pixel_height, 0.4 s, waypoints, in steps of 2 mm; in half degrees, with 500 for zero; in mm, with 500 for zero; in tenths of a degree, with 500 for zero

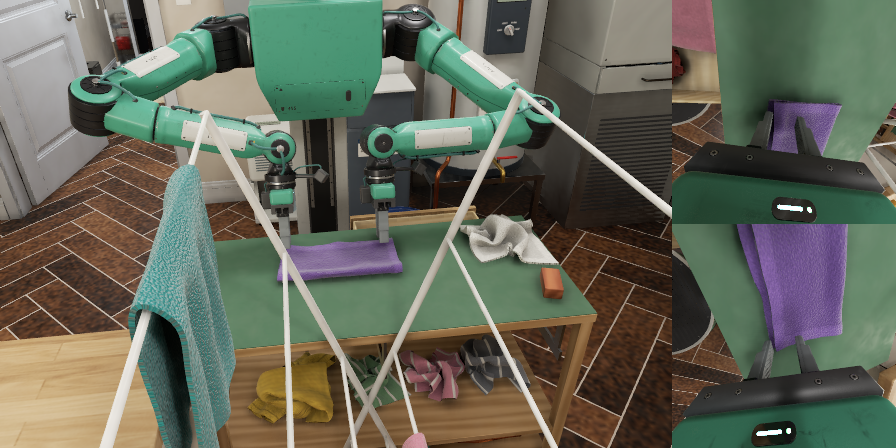R -137 659 1002, 2 95 -32, 8 -32 -95, 33. L 80 660 1016, 3 95 -30, 7 -30 -95, 34. Base. Camera 1531, -2 53 85, 100 4 0

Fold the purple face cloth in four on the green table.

R285236439500500500508 L381230439500501500507 B500500500
